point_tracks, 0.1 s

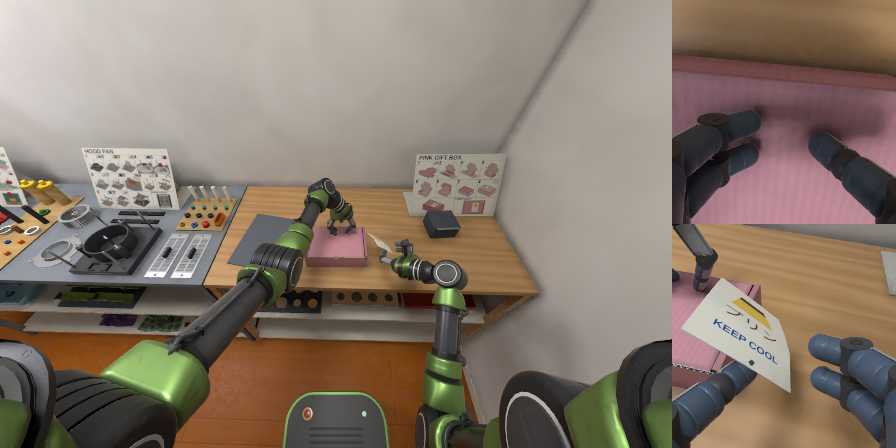R 199 92 798, -15 -29 94, 96 -27 7, 32, tips 0 -26 146, 12 24 146, -12 24 146. L 21 29 953, 0 65 76, 100 1 -1, 30, tips 0 24 146, 12 -23 147, -12 -23 147. Base. Head 0 48. Camera 822, 0 -67 -74
0: (406.3, 264.4, 0.684)
1: (384.1, 250.8, 0.796)
2: (397.9, 246.7, 0.800)
3: (0.000, -0.026, 0.146)
4: (0.012, 0.024, 0.146)
5: (-0.012, 0.024, 0.146)
10: (340.5, 210.4, 0.861)
11: (345.9, 229.9, 0.953)
12: (334.1, 229.8, 0.953)
13: (0.000, 0.024, 0.146)
14: (0.012, -0.023, 0.147)
15: (-0.012, -0.023, 0.147)
base: (0.000, 0.000, 0.000)
head: (0.001, 0.837)

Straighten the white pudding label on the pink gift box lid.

0: (418.6, 263.5, 0.683)
1: (392.8, 248.6, 0.789)
2: (406.7, 245.4, 0.798)
3: (0.000, -0.025, 0.145)
10: (340.3, 211.8, 0.866)
11: (345.8, 231.2, 0.957)
12: (333.6, 231.1, 0.957)
13: (0.000, 0.026, 0.147)
head: (0.003, 0.838)
